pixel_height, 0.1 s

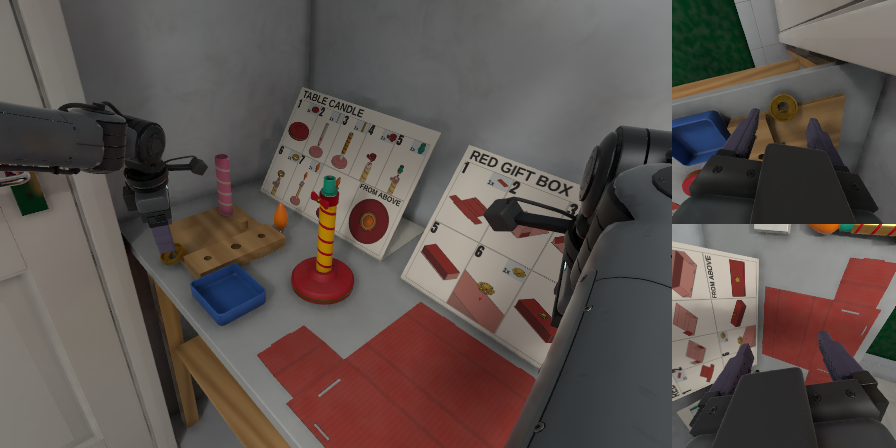R 264 303 293, 21 94 26, -43 33 -84, 94. L -303 463 648, 0 99 17, -37 -16 92, 68. Base. Camera 540, 4 54 84, 100 -7 0

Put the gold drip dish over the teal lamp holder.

R563328237 L164233074503510502500 B500500500
